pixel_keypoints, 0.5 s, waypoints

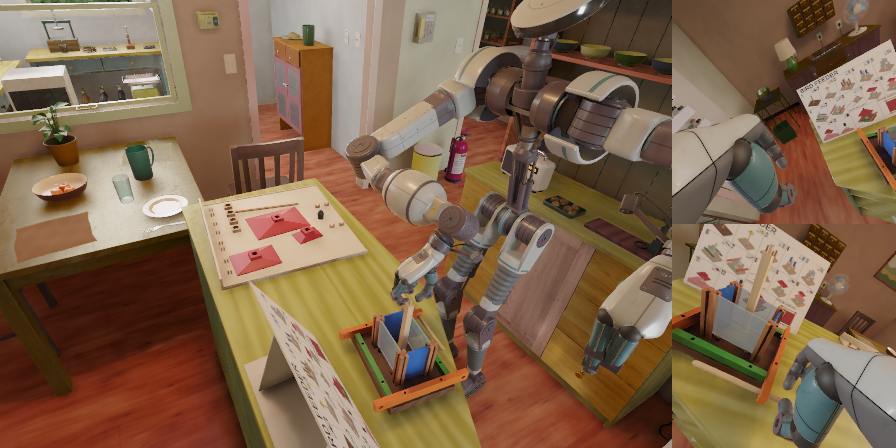R 208 214 1059, -1 85 52, -96 14 -24, 6, tips 24 40 133, 27 77 135, 9 54 93. L 395 195 573, -3 82 56, 77 -34 54, 15, tips 21 -33 153, 23 -83 155, 8 -54 93. Base. Camera 822, 2 -83 -56

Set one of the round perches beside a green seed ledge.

R568531534566579536561582537t500500500i500499500m500500500 L799606501766684499757701503t500500500i500501500m500500500 B500500500
